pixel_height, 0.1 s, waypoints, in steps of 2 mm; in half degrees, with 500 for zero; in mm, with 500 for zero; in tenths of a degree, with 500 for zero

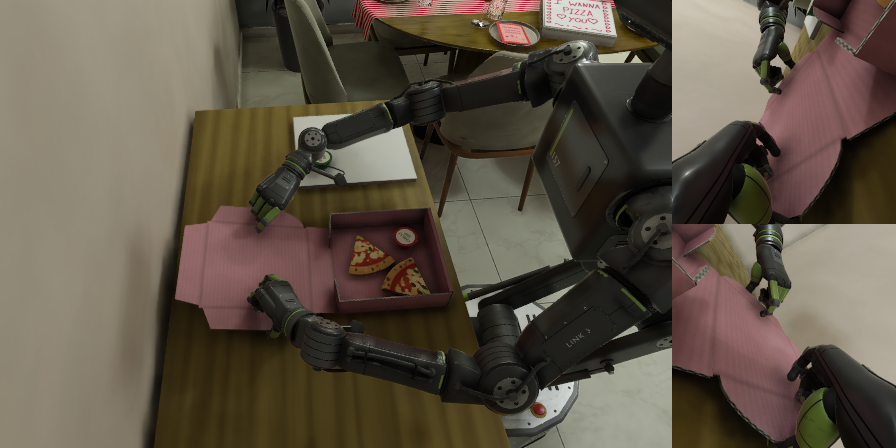R -157 850 670, -53 78 -34, -18 -50 -85, 36, tips 15 12 112, 15 82 113, 6 44 74, -10 40 66, -22 40 59. L -135 853 455, -57 81 14, 23 32 -92, 36, tips 15 -11 112, 15 -82 113, 6 -43 75, -10 -40 66, -21 -39 60. Base. Camera 1683, 1 78 62, 100 -1 0

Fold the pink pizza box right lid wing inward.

R264228413532490504499t500500500i500500500m500500501r500500500l501500500 L264310411474501498500t500500500i500500500m500499500r500500500l500500500 B500500500
